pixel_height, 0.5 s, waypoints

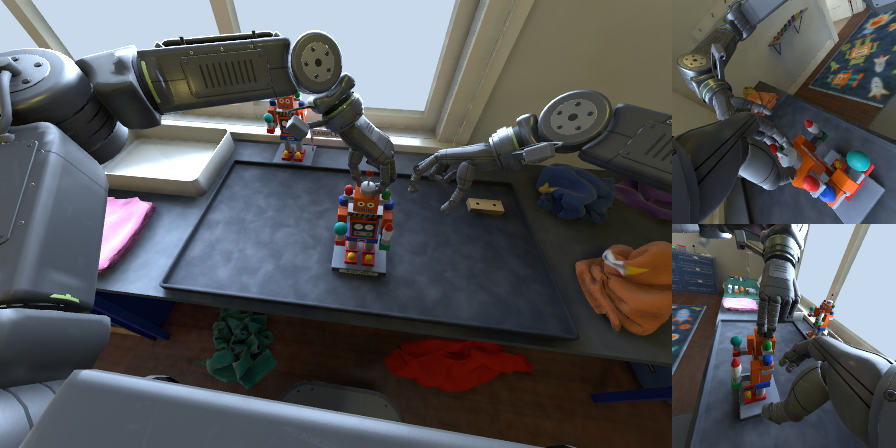R 167 323 312, -38 87 -31, -71 -5 70, 52, tips 13 7 104, 20 72 105, 5 71 105, -8 34 56, -18 33 50. L 57 312 329, 1 100 0, -94 1 35, 18, tips 8 -25 104, 20 -56 105, 6 -55 105, -8 -36 47, -18 -35 43. Base. Camera 556, 0 79 61, 100 0 0

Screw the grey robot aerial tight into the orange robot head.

R407221153468582562501t500499500i500500500m500500500r500500500l500500500 L367184244500500500506t500503500i500496500m500496500r500500500l500500500 B500500500
